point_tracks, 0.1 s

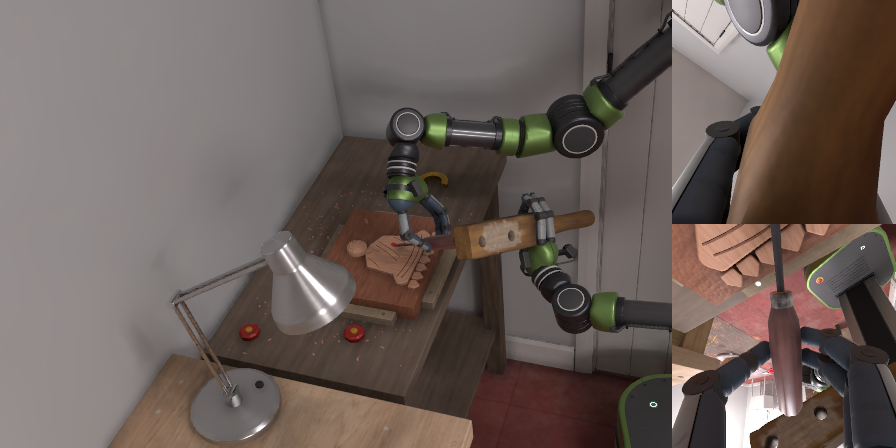R 198 34 1731, 49 86 15, 74 -50 44, 22, tips 0 -18 144, 12 21 146, -12 20 146. L 381 -48 1685, -17 -98 10, -41 16 90, 0, tips 0 1 142, 12 -2 144, -12 -8 142. Base. Camera 1275, -16 -76 -63
0: (403.9, 188.7, 1.713)
1: (424.9, 244.9, 1.721)
2: (439.0, 234.5, 1.740)
3: (0.000, -0.018, 0.144)
4: (0.012, 0.021, 0.146)
5: (-0.012, 0.020, 0.146)
10: (538.5, 258.6, 1.673)
11: (523.9, 200.0, 1.694)
12: (530.1, 198.1, 1.676)
13: (0.000, 0.001, 0.142)
14: (0.012, -0.002, 0.144)
15: (-0.012, -0.008, 0.142)
base: (0.000, 0.000, 0.000)

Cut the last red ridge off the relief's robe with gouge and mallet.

0: (403.8, 188.1, 1.714)
1: (427.2, 242.3, 1.727)
2: (436.3, 235.6, 1.738)
3: (0.000, 0.007, 0.132)
4: (0.012, 0.000, 0.138)
5: (-0.012, 0.001, 0.139)
10: (537.7, 257.8, 1.671)
11: (523.6, 199.2, 1.694)
12: (529.5, 197.3, 1.676)
13: (0.000, -0.017, 0.129)
14: (0.012, 0.014, 0.136)
15: (-0.012, -0.002, 0.140)
